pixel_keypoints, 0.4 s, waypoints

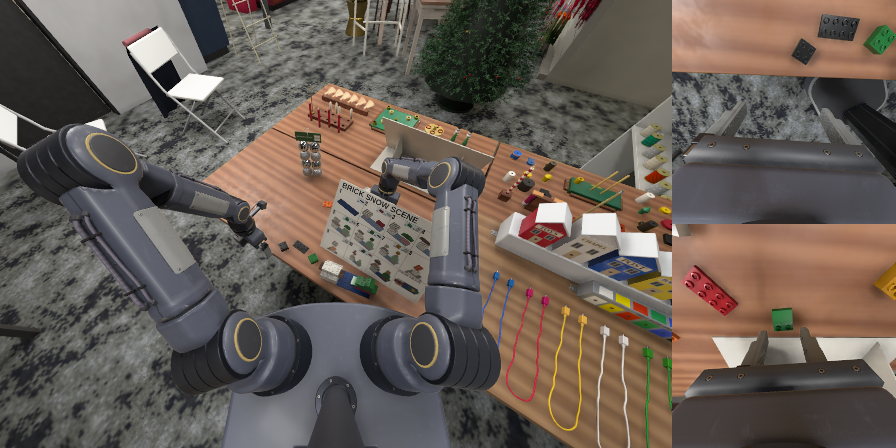R 179 -41 947, -12 71 70, 89 38 -24, 46. L -282 77 804, 0 53 85, 81 50 -31, 107. Base. Head 0 58. Camera 835, 0 -53 -85

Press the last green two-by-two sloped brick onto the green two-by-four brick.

R549453512534482511548490511 L410505500 E500499
